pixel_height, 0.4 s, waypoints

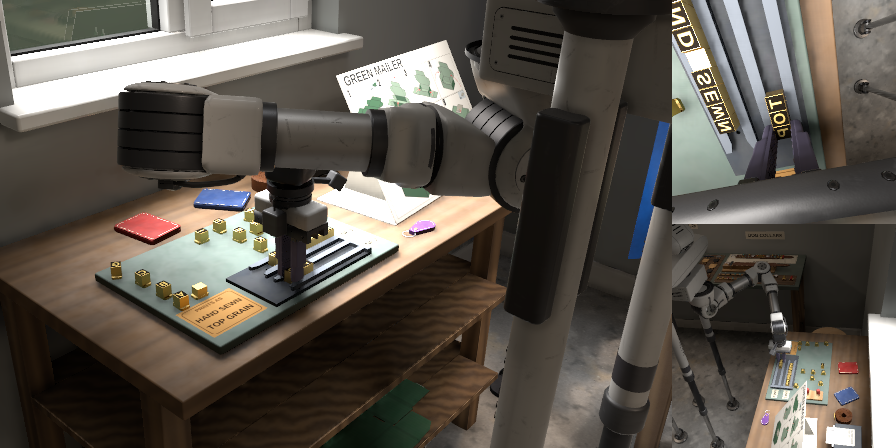R -55 572 1009, 0 100 0, 76 0 -65, 17. Base. Camera 618, 1 44 90, 100 -3 0

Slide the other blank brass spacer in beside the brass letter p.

R289267051500499500511 B500500500
